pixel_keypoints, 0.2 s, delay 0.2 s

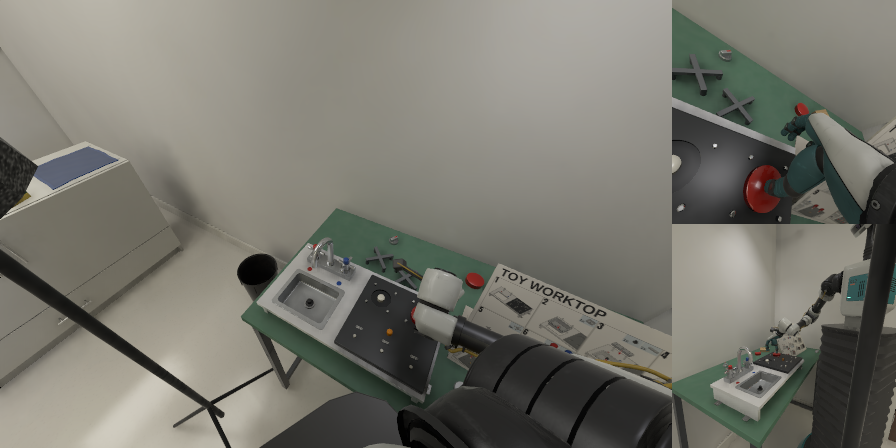R 264 215 723, -2 74 67, 67 -49 56, 73, tips 15 4 125, 24 93 125, 7 92 125, -10 40 66, -22 39 59. Base. Head -30 44. Camera 1569, 0 -72 -69

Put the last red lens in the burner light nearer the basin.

R610552520589608523607576520t501495499i500501500m500501500r500500500l501500499 B500500500 E501500
